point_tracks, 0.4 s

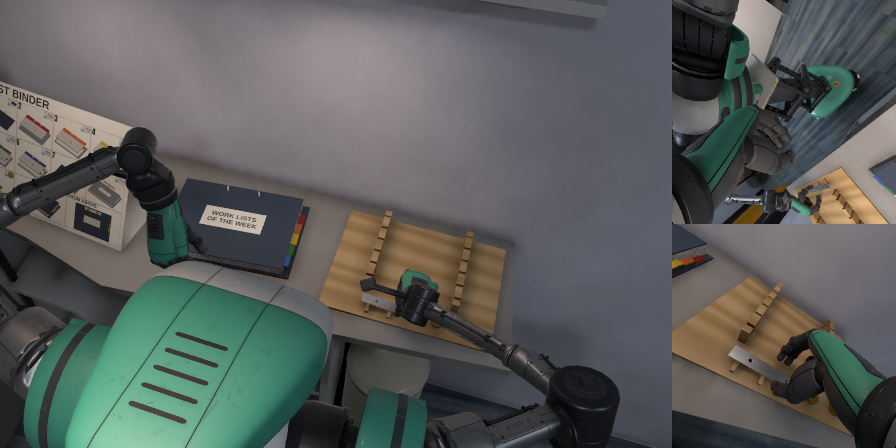R 141 171 1343, -15 56 82, 30 -76 58, 33, tips 15 23 125, 24 70 126, 6 71 125, -10 40 66, -21 39 59. L -233 54 1039, 47 33 82, 23 -94 24, 12, tips 15 -33 124, 21 -60 125, 4 -60 125, -12 -61 122, -27 -63 109. Base. Camera 2050, 5 -63 -77
0: (414.1, 274.5, 1.245)
1: (397.1, 311.9, 1.328)
2: (402.9, 291.6, 1.358)
3: (0.015, 0.023, 0.125)
4: (0.024, 0.070, 0.126)
5: (0.006, 0.071, 0.125)
6: (-0.010, 0.040, 0.066)
7: (-0.021, 0.039, 0.059)
10: (144.9, 233.0, 0.940)
11: (199.3, 246.4, 1.042)
12: (193.9, 264.5, 1.035)
13: (0.015, -0.033, 0.124)
14: (0.021, -0.060, 0.125)
15: (0.004, -0.060, 0.125)
16: (-0.012, -0.061, 0.122)
17: (-0.027, -0.063, 0.109)
base: (0.000, 0.000, 0.000)

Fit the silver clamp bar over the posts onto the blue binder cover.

0: (412.7, 280.8, 1.260)
1: (395.8, 316.9, 1.343)
2: (401.6, 296.6, 1.373)
3: (0.015, 0.022, 0.125)
7: (-0.021, 0.039, 0.060)
10: (145.0, 232.9, 0.941)
11: (199.3, 246.4, 1.043)
12: (193.9, 264.4, 1.035)
14: (0.021, -0.061, 0.126)
16: (-0.012, -0.062, 0.122)
17: (-0.027, -0.062, 0.109)
